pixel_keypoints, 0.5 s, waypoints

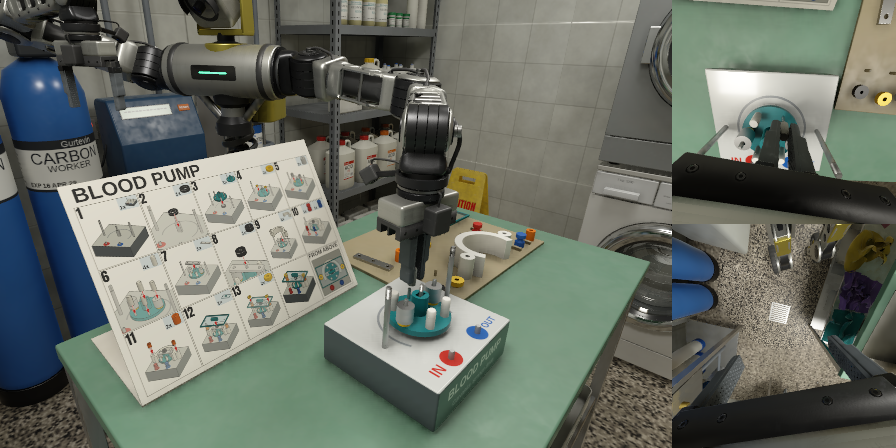R -506 -256 890, -1 92 40, 96 13 -26, 110. L 112 71 619, -1 92 40, 81 -23 54, 11. Base. Camera 440, 1 -92 -40

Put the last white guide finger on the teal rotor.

R249226500 L580459503578570498568577508
